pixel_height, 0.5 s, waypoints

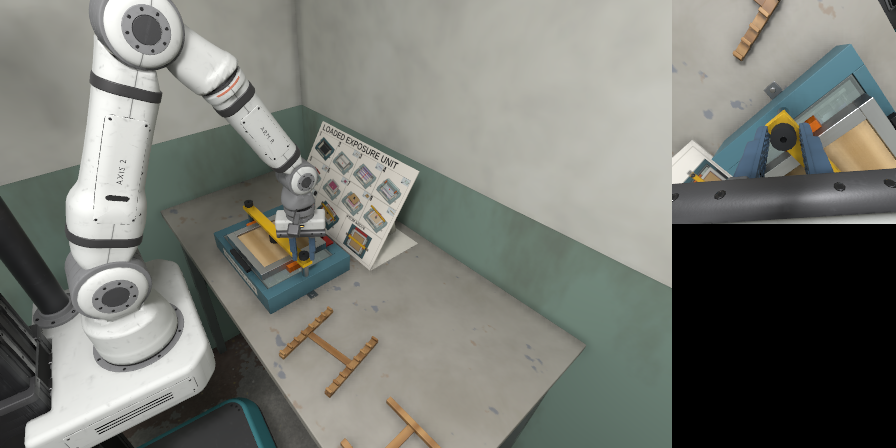R -86 612 675, 0 100 0, -100 0 -3, 31. Base. Camera 735, -1 61 79, 100 1 0

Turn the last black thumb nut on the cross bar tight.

R303253124500372500500 B500500500
